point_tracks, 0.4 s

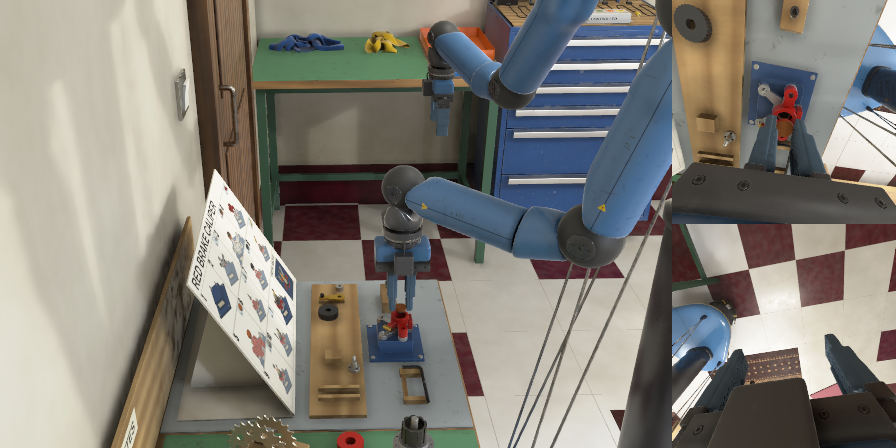R 262 -256 1987, 1 88 47, -3 -47 88, 94. L 117 140 1412, 1 91 42, 100 -1 1, 20. Base. Camera 881, -1 -88 -47
0: (440.5, 76.9, 1.930)
1: (441.2, 130.7, 1.936)
2: (434.7, 114.9, 2.037)
10: (401.3, 241.1, 1.362)
11: (410.4, 300.3, 1.413)
12: (388.6, 300.6, 1.412)
base: (0.000, 0.000, 0.000)

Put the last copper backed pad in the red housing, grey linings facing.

0: (440.4, 77.0, 1.931)
1: (441.1, 130.8, 1.937)
2: (434.5, 114.9, 2.037)
10: (400.5, 245.1, 1.375)
11: (404.5, 305.9, 1.418)
12: (393.5, 306.0, 1.418)
